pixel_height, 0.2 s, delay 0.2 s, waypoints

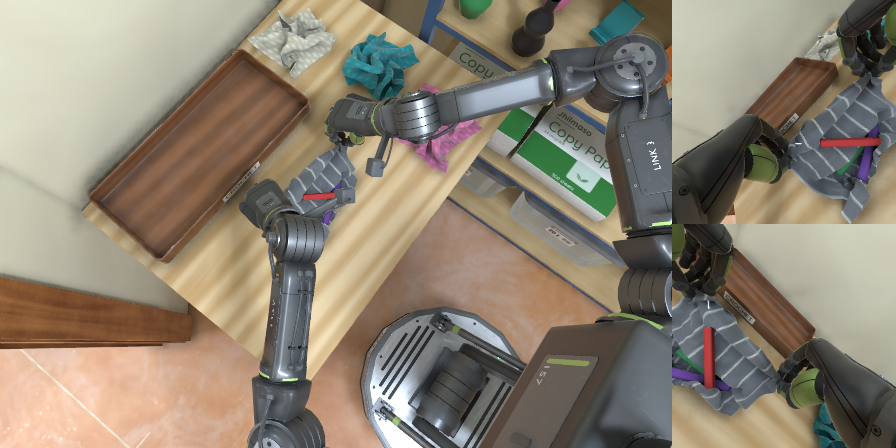R 22 838 389, -7 100 3, -88 -7 47, 0, tips 15 44 122, 21 56 124, 4 54 123, -13 52 121, -27 54 109. L -104 832 242, -3 100 3, 58 4 -81, 0, tips 16 -43 122, 21 -57 125, 4 -54 124, -12 -52 122, -27 -54 109. Base. Camera 933, 1 97 25, 100 -1 0

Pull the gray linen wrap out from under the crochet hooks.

R332138075500502500500t501504499i499494498m500501500r500501500l500500500 L267207082500506500500t501492497i499506497m500501499r500499500l500500500 B500499500
